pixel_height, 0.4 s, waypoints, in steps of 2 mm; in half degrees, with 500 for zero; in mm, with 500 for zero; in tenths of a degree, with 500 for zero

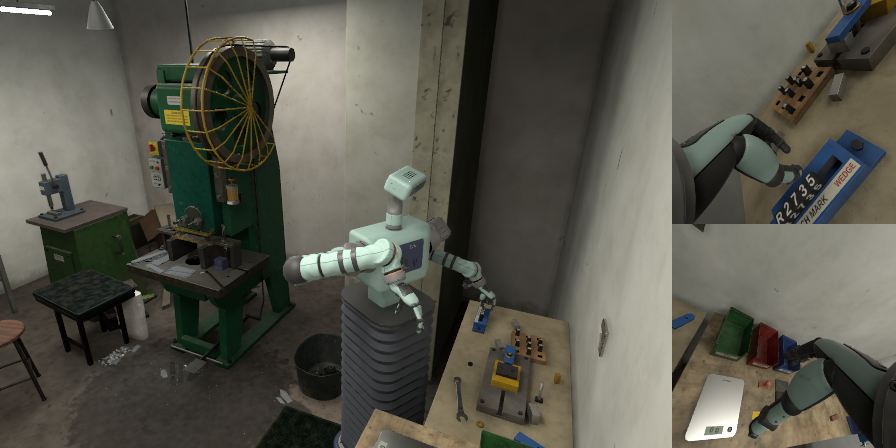R 208 709 1042, 1 100 0, 55 -1 -84, 81, tips 13 -10 103, 18 89 104, 3 90 105. L 724 1132 1762, 1 100 -2, -83 2 55, 11, tips 13 -22 105, 13 -56 105, 6 -37 61. Base. Camera 2083, 0 37 93, 100 0 0

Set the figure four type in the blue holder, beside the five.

R408319687500500500500 L505316477502566501501t500501500i500501500m499500501 B500500500
